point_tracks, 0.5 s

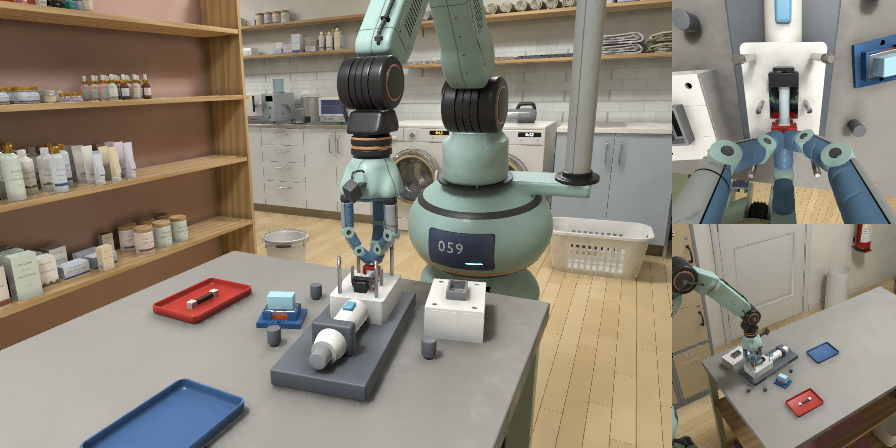R 56 45 783, 3 97 26, -63 -18 75, 0, tips 0 -7 147, 5 3 147, -6 3 148. Base. Camera 1145, -3 -97 -26
0: (370.7, 175.0, 0.752)
1: (376.0, 254.3, 0.776)
2: (367.0, 251.3, 0.791)
3: (0.000, -0.007, 0.147)
4: (0.005, 0.003, 0.147)
5: (-0.006, 0.003, 0.148)
base: (0.000, 0.000, 0.000)

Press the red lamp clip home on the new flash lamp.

0: (370.5, 174.5, 0.752)
1: (384.3, 256.6, 0.762)
2: (359.1, 248.3, 0.804)
3: (0.000, -0.025, 0.147)
4: (0.022, 0.013, 0.147)
5: (-0.023, 0.013, 0.146)
